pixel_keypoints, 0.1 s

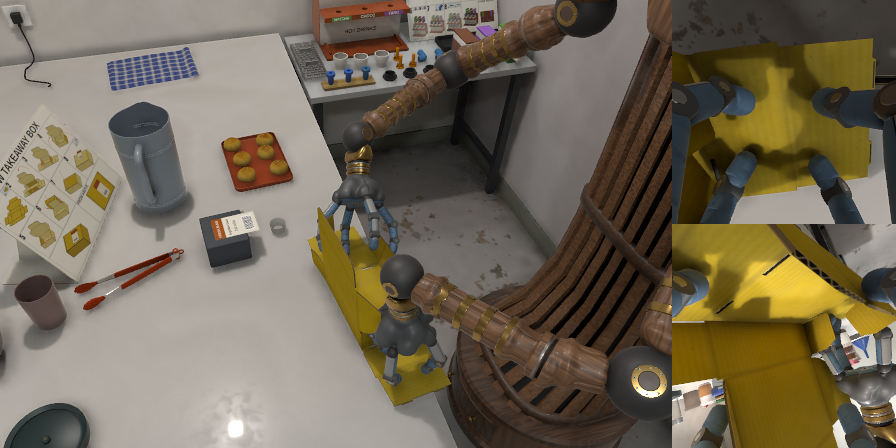R 56 57 1381, 0 99 -15, 34 -14 -93, 160, tips 0 -89 179, 91 1 179, 0 90 179, -91 1 178. L 154 296 1220, 12 71 70, 86 28 -43, 70, tips 0 45 179, 45 0 179, 5 -45 179, -46 0 179. Base. Camera 1836, 0 -72 -69

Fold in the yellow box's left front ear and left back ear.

R521465502509541504537529499t500494499i498501500m500500500r505502502 L566655508593718501545688512i500500500m499475506r501499500 B500500500
